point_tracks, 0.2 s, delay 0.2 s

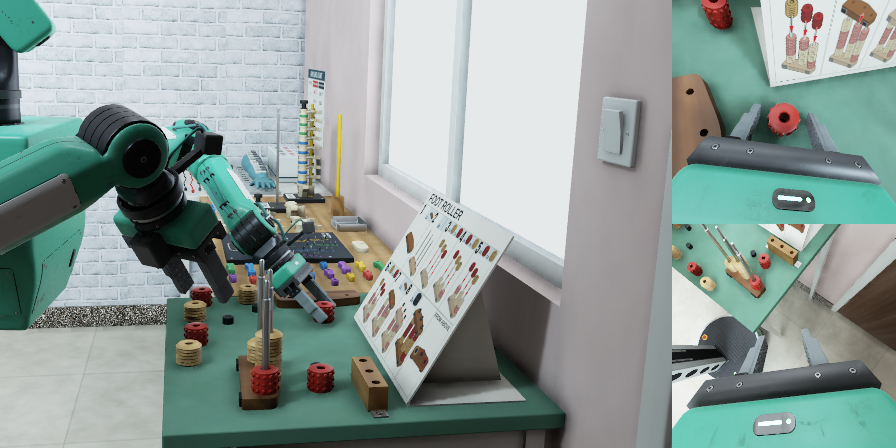R -154 71 956, 28 72 64, 84 14 -52, 51. L -23 171 1637, 68 73 1, -21 20 -96, 68. Camera 523, 3 -98 -20
0: (158.8, 209.4, 0.879)
1: (179.1, 279.4, 0.974)
2: (225.5, 290.2, 0.937)
10: (282.4, 265.0, 1.636)
11: (318.7, 316.1, 1.595)
12: (328.4, 302.8, 1.679)

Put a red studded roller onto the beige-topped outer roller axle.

0: (158.7, 209.4, 0.879)
1: (179.0, 279.3, 0.974)
2: (225.4, 290.1, 0.937)
10: (282.5, 265.4, 1.635)
11: (321.1, 313.3, 1.613)
12: (326.3, 306.1, 1.659)
